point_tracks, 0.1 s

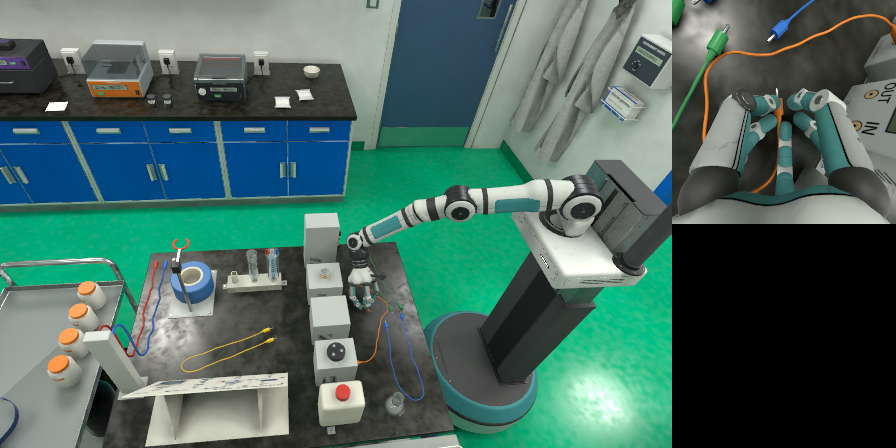R 110 314 1546, 11 99 10, -99 11 2, 26, tips 0 -21 146, 20 -7 146, 12 17 147, -11 18 147, -18 -3 145. Base. Camera 1330, 8 -70 -71
0: (360.2, 273.3, 1.535)
1: (369.1, 302.8, 1.546)
2: (357.5, 303.9, 1.547)
3: (0.000, -0.021, 0.146)
4: (0.020, -0.007, 0.146)
5: (0.012, 0.017, 0.147)
6: (-0.011, 0.018, 0.147)
7: (-0.018, -0.003, 0.145)
base: (0.000, 0.000, 0.000)

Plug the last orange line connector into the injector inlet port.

0: (362.2, 273.6, 1.537)
1: (371.5, 302.9, 1.549)
2: (359.4, 304.2, 1.549)
5: (0.012, 0.016, 0.147)
6: (-0.014, 0.020, 0.148)
7: (-0.026, -0.005, 0.149)
